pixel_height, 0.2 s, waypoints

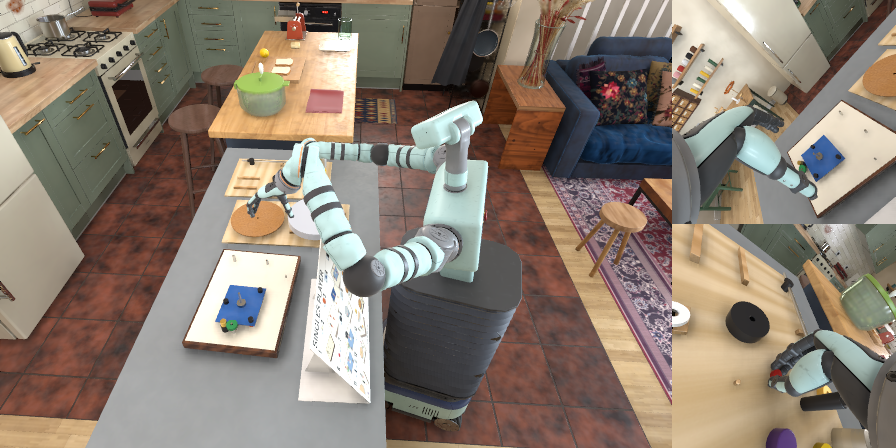R -168 1069 1483, 0 100 1, -66 -1 75, 8, tips 12 27 105, 21 46 106, 6 49 105. L -160 699 801, 0 100 0, 99 0 -12, 81, tips 13 10 103, 18 -89 104, 3 -90 105. Base. Camera 1089, 1 68 74, 100 -1 0

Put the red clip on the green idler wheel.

R295174019500500500492t500505499i500499499m500497499 L271212391500500500500 B500500500
